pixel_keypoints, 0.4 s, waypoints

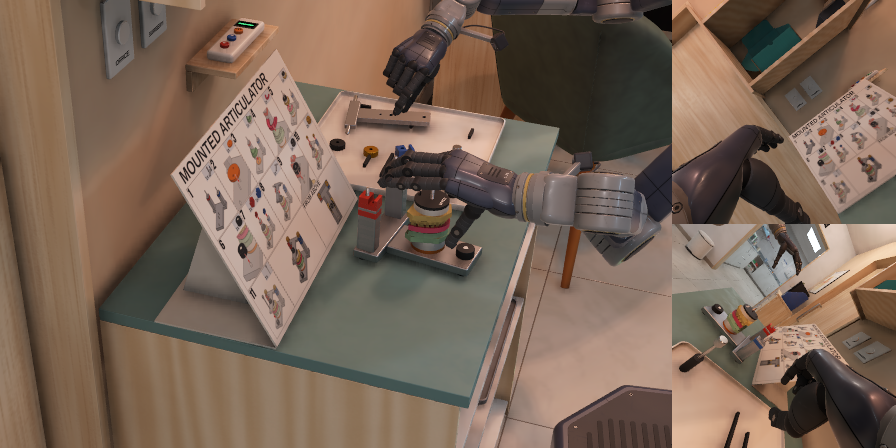R 116 -205 1956, -43 85 29, -30 17 -94, 22, tips 15 21 124, 15 73 125, 6 44 74, -10 40 66, -22 39 60. L 112 -23 1432, -64 45 62, 66 74 15, 96, tips 15 12 123, 21 -106 124, 4 -106 125, -13 -107 122, -28 -104 102. Base. Camera 1054, 3 -83 -56

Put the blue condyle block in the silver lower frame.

R602269538566347538570358543t500500500i500500500m499500500r500500500l501500499 L654405500 B500500500
